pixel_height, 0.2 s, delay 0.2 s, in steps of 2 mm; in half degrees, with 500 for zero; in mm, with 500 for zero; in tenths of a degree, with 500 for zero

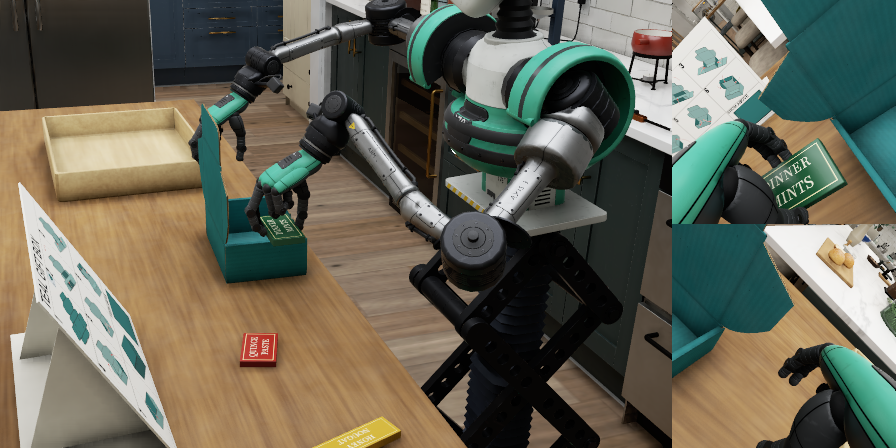R -231 578 1732, -1 100 -1, -87 -2 -49, 69, tips 15 5 124, 24 89 125, 6 89 125, -10 40 66, -22 39 60. L -82 562 1335, 0 100 -1, 95 0 31, 49, tips 15 -14 124, 24 -77 125, 6 -77 125, -10 -42 56, -22 -42 51. Base. Camera 1552, 1 39 92, 100 -2 0

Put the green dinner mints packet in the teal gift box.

R220157487500500500501t500500500i500500500m500500500r500500500l500500500 L282204495501523500485t502465491i498519496m499518494r500500500l501500500 B500500500
